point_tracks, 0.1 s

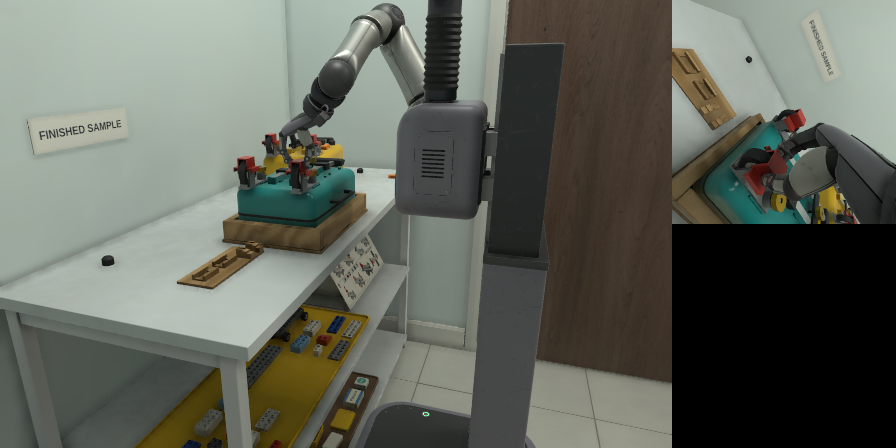R -83 -134 1057, 7 86 50, -94 -12 33, 20, tips 13 20 105, 20 53 106, 6 53 106, -8 36 47. Base. Camera 1153, -1 -95 -31
0: (290.4, 106.2, 0.997)
1: (305.1, 161.7, 1.051)
2: (288.2, 160.2, 1.064)
3: (0.013, 0.020, 0.105)
4: (0.020, 0.053, 0.106)
5: (0.006, 0.053, 0.106)
6: (-0.008, 0.036, 0.047)
base: (0.000, 0.000, 0.000)

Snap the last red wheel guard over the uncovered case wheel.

0: (290.4, 105.9, 0.997)
1: (301.9, 161.1, 1.053)
2: (291.4, 160.2, 1.061)
3: (0.016, 0.052, 0.092)
4: (0.017, 0.036, 0.099)
5: (0.004, 0.037, 0.099)
